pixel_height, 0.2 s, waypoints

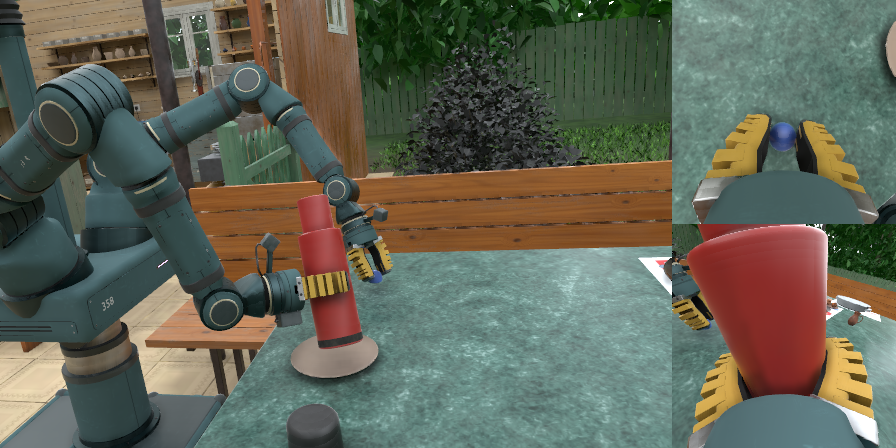R -43 355 853, 90 10 41, 42 -38 -82, 67. L 41 442 1108, 29 86 -42, -82 0 -57, 26. Camera 496, -3 28 96, 99 10 0

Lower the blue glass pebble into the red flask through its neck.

R332281143469511487491 L357232147480514492494
